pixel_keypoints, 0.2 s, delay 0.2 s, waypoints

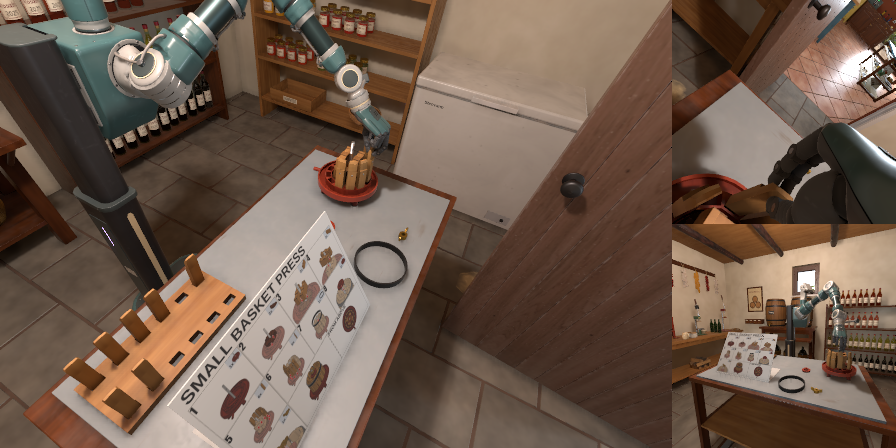R 114 -230 991, -11 71 70, 92 34 -20, 6, tips 15 34 124, 24 55 125, 7 54 126, -10 43 55, -22 42 51. Base. Camera 1549, 8 -69 -72

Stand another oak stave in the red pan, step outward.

R543336503533389502537392504t500513496i499493497m499492496r500500500l500500500 B500500500
